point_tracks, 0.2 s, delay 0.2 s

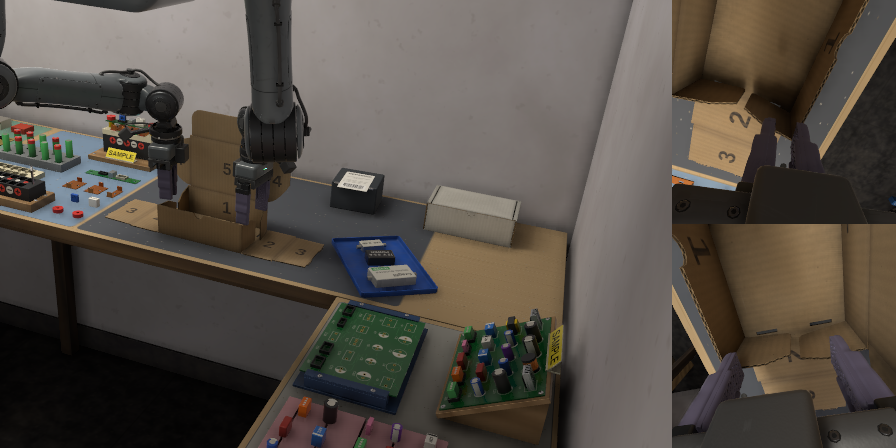R -188 -28 1573, -10 91 40, 34 -35 87, 84. L -378 -73 1579, -7 89 45, -14 43 -89, 18. Base. Camera 736, 9 -90 -42
0: (254.1, 159.9, 1.524)
1: (240.5, 218.5, 1.527)
2: (261.3, 203.0, 1.618)
10: (165.3, 140.0, 1.526)
11: (164.2, 193.7, 1.562)
12: (170.1, 187.1, 1.596)
base: (0.000, 0.000, 0.000)

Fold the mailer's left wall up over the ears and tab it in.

0: (253.3, 164.9, 1.524)
1: (240.0, 223.5, 1.528)
2: (260.8, 207.4, 1.618)
10: (136.3, 132.6, 1.572)
11: (139.5, 183.4, 1.617)
12: (137.2, 180.2, 1.633)
